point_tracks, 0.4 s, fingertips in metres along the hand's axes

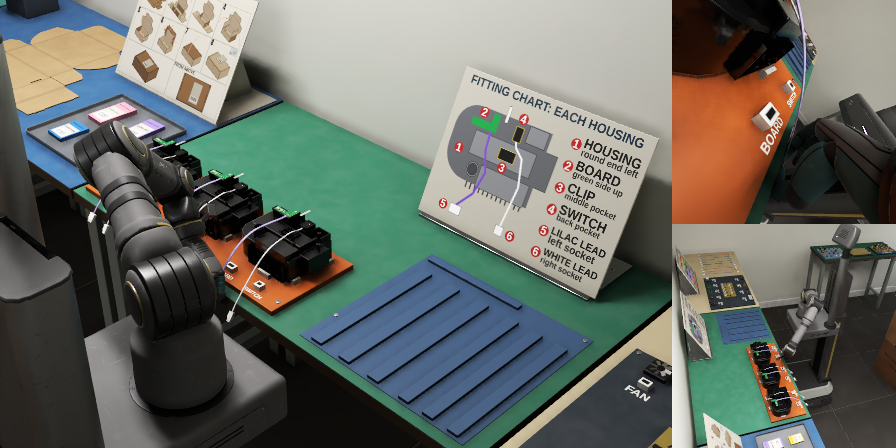R -232 138 1805, -8 90 43, 63 38 -68, 5, tips 15 26 90, 15 50 91, 5 36 59. Base. Camera 1079, -1 -84 -55
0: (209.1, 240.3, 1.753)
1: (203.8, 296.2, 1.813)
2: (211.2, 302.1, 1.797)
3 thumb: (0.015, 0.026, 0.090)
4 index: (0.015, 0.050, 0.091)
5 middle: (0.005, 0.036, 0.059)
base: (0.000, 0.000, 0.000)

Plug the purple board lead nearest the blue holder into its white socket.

0: (209.1, 240.3, 1.753)
1: (204.5, 296.7, 1.812)
2: (210.5, 301.5, 1.798)
3 thumb: (0.016, 0.034, 0.086)
4 index: (0.017, 0.041, 0.087)
5 middle: (0.005, 0.036, 0.057)
